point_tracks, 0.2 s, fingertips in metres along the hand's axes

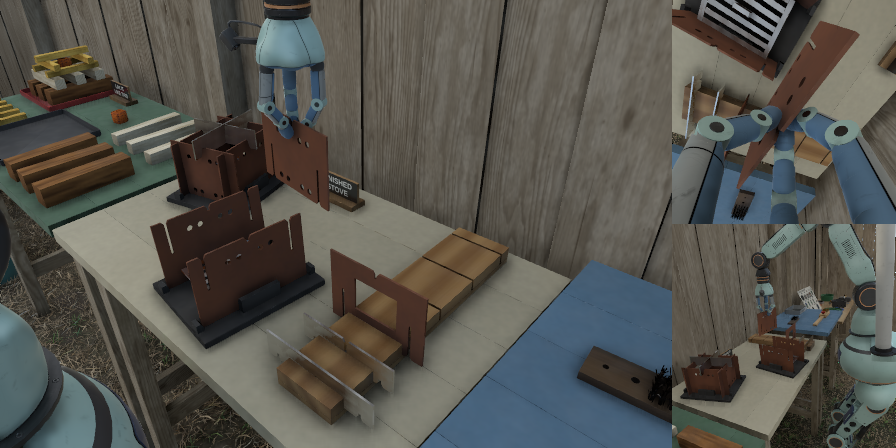R -60 -138 748, 1 86 52, 77 -34 54, 0, tips 0 -10 146, 5 3 146, -6 3 146. Base. Camera 543, -3 -84 -54
0: (288.5, 38.3, 0.686)
1: (287.4, 127.4, 0.743)
2: (298.8, 124.1, 0.754)
3 thumb: (0.000, -0.010, 0.146)
4 index: (0.005, 0.003, 0.146)
5 middle: (-0.006, 0.003, 0.146)
base: (0.000, 0.000, 0.000)

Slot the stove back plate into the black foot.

0: (261.6, 42.9, 0.695)
1: (260.1, 131.1, 0.750)
2: (275.4, 126.8, 0.764)
3 thumb: (0.000, 0.004, 0.138)
4 index: (-0.014, -0.007, 0.132)
5 middle: (0.012, -0.007, 0.133)
